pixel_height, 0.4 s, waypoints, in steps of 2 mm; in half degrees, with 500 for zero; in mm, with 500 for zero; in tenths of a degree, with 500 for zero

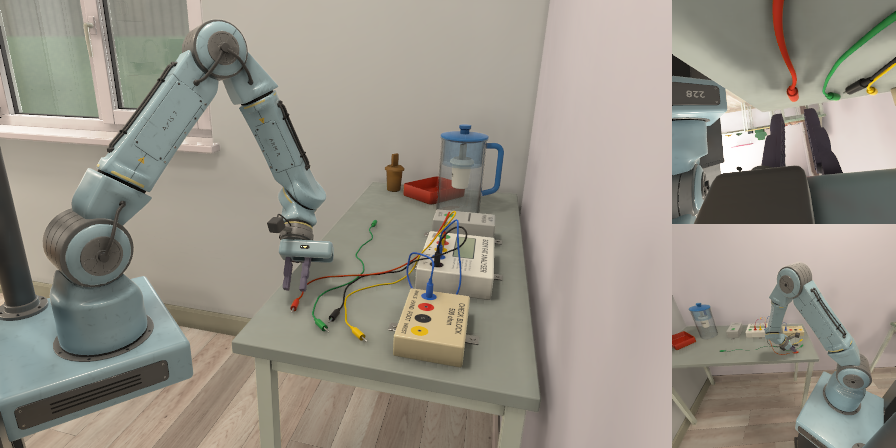R -89 446 866, -10 71 -70, 99 -1 -15, 21. Base. Camera 1268, 0 35 94, 100 0 0

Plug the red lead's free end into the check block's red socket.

R290297398500500500500 B500500500
